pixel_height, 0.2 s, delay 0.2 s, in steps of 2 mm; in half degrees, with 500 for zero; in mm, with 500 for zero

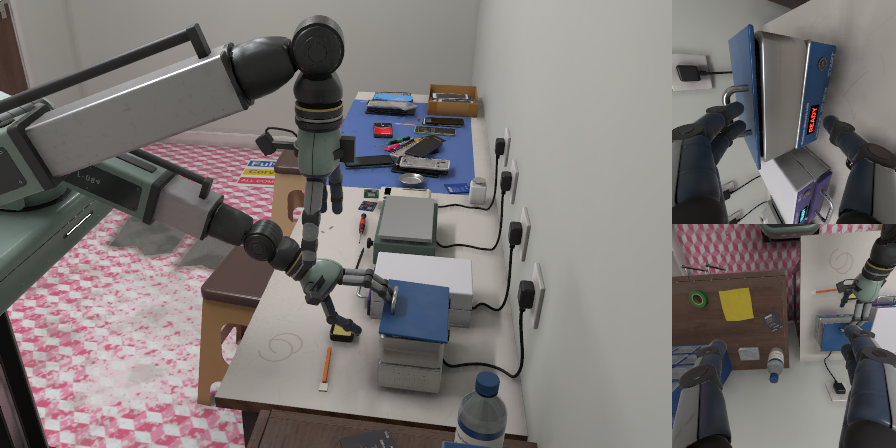R -21 408 742, 0 100 0, 16 0 99, 126, tips 0 -75 146, 12 74 147, -12 74 147. L 66 708 958, 82 56 -15, -55 83 10, 87, tips 0 53 146, 12 -52 147, -12 -51 147. Camera 1569, 0 48 88, 100 0 0

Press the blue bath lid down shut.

R319227581 L369312429500500499501t500501500i500498500m500500500
